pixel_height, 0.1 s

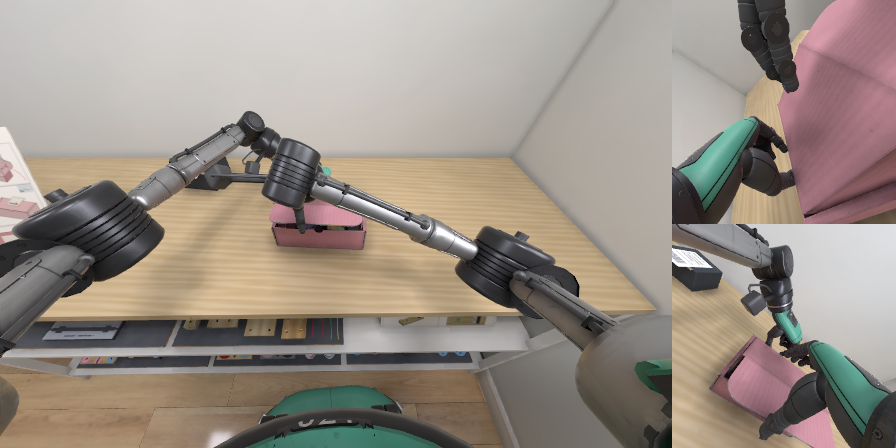R -64 330 352, 0 99 17, 1 -17 99, 96, tips 15 -13 123, 21 106 124, 4 107 125, -13 107 122, -28 103 103. L -65 412 503, 14 98 13, -99 14 0, 16, tips 15 -24 125, 16 -69 125, 6 -43 74, -10 -40 66, -22 -39 60. Base. Head -4 43. Camera 485, 1 74 67, 100 -1 0

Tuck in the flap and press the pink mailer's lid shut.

R305202149501500500497t500501500i499500500m500499500r500499500l500501499 L311188073501500500501t500500500i500500500m500500499r500500500l501500500 B500500500 E501500
